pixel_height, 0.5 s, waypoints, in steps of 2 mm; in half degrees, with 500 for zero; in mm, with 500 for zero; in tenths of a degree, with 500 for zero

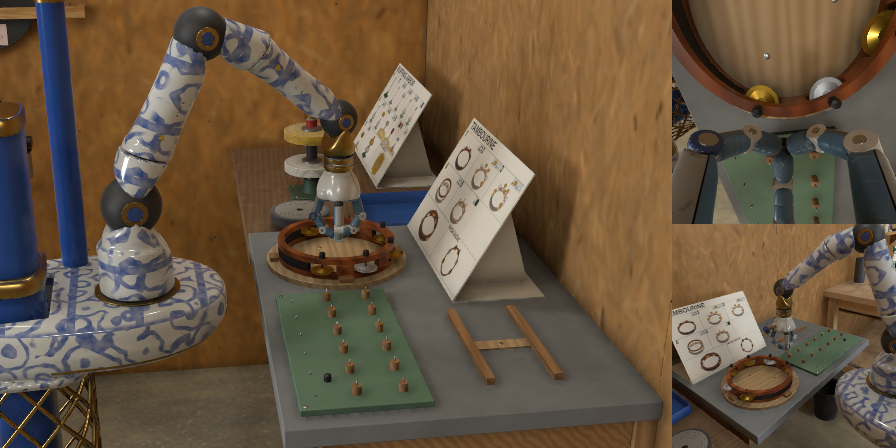R 7 751 1871, 0 100 -1, 88 0 -48, 8, tips 0 -11 132, 10 5 132, -11 6 132. Base. Camera 1705, 0 36 93, 100 0 0

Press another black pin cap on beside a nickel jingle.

R346208473501500500492t500504498i494497496m506497496 B500500500
